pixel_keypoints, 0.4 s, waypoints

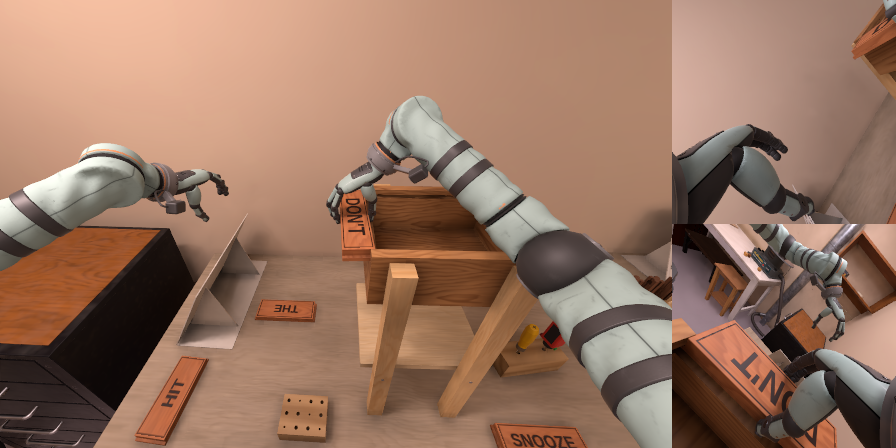R 34 -14 533, 2 81 59, -100 1 1, 50, tips 12 5 105, 18 68 105, 4 68 105. L -264 -44 572, 11 57 81, -30 80 -52, 60, tips 13 -3 105, 18 -76 105, 3 -75 105. Base. Head 4 35. Camera 1572, 0 -81 -58

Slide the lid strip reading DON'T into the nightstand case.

R523404502534488500507488502t502526497i499484497m500491498 L346406499367492496389446502t500500500i500500500m500500500 B500500500
